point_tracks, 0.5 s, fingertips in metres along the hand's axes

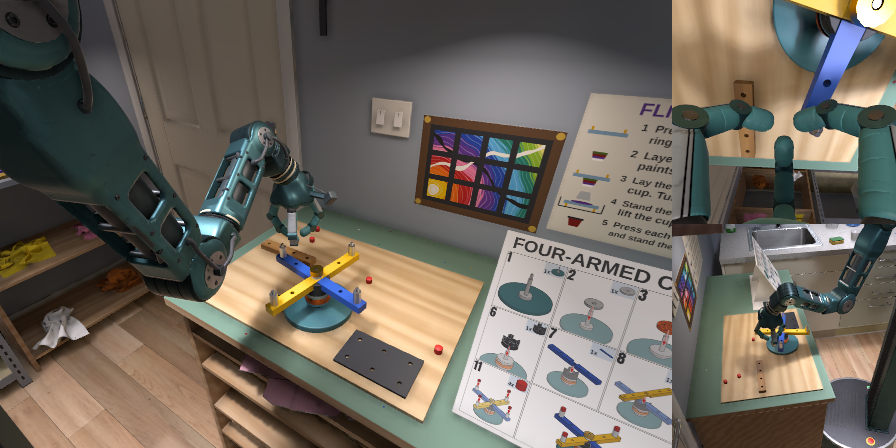R -90 33 795, 1 87 49, -85 26 -46, 21, tips 0 -19 136, 16 9 136, -16 9 136. Base. Camera 547, -1 -87 -50
0: (291.3, 188.5, 0.736)
1: (303.0, 235.1, 0.804)
2: (286.6, 240.3, 0.785)
3 thumb: (0.000, -0.019, 0.136)
4 index: (0.016, 0.009, 0.136)
5 middle: (-0.016, 0.009, 0.136)
base: (0.000, 0.000, 0.000)

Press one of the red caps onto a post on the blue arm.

0: (304.0, 183.3, 0.852)
1: (312.2, 223.2, 0.925)
2: (301.3, 229.5, 0.898)
